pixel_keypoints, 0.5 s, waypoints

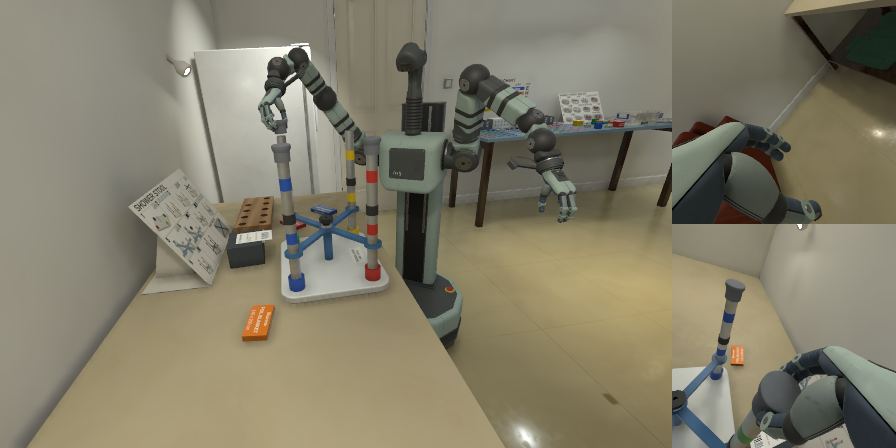R -169 -294 970, 35 92 15, -61 35 -72, 30, tips 12 18 104, 20 60 105, 6 61 105, -8 36 47. L 592 -29 887, 6 91 41, -21 -39 90, 57, tips 13 -4 104, 20 -74 105, 5 -74 105, -8 -34 55. Base. Camera 521, -5 -92 -40

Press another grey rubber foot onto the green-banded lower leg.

R429298504448356499440358510t501510498i498495499m500495499r500500500 L723419500702474504726491496t500499500i501500500m500500500r500500500 B500500500
